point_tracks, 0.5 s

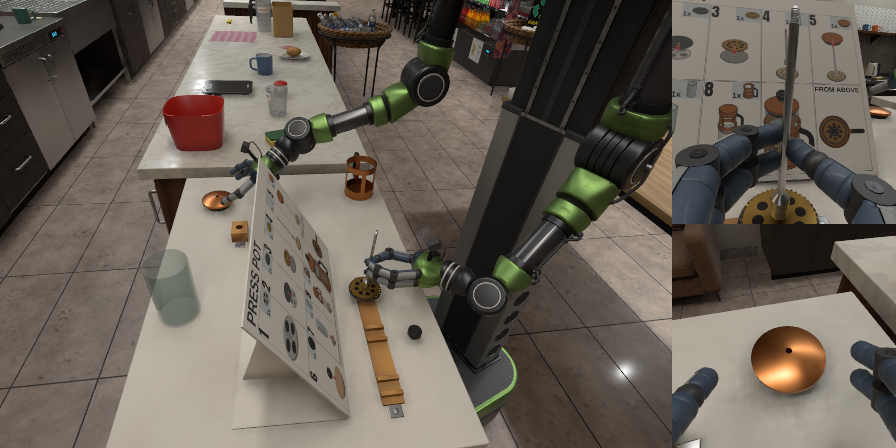R -285 -103 1029, -84 36 41, 6 -69 72, 100, tips 0 -59 145, 12 58 146, -12 58 147. L 77 87 787, -100 -7 -3, 2 -58 81, 1, tips 0 10 145, 12 -9 146, -12 -8 147. Base. Camera 642, 5 -78 -62
0: (264.3, 167.0, 0.980)
1: (224.9, 199.4, 0.986)
2: (236.4, 172.3, 1.073)
3: (0.000, -0.059, 0.145)
4: (0.012, 0.058, 0.146)
5: (-0.012, 0.058, 0.147)
10: (428.3, 268.3, 0.791)
11: (371.3, 261.1, 0.796)
12: (372.0, 267.8, 0.779)
13: (0.000, 0.010, 0.145)
14: (0.012, -0.009, 0.146)
15: (-0.012, -0.008, 0.147)
base: (0.000, 0.000, 0.000)

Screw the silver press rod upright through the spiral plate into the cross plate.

0: (264.2, 167.0, 0.980)
1: (224.9, 199.5, 0.986)
2: (236.3, 172.3, 1.073)
3: (0.000, -0.060, 0.146)
4: (0.012, 0.059, 0.147)
10: (428.0, 268.9, 0.792)
11: (371.1, 261.9, 0.796)
12: (371.7, 268.3, 0.780)
13: (0.000, 0.001, 0.142)
14: (0.012, 0.000, 0.142)
15: (-0.012, 0.001, 0.143)
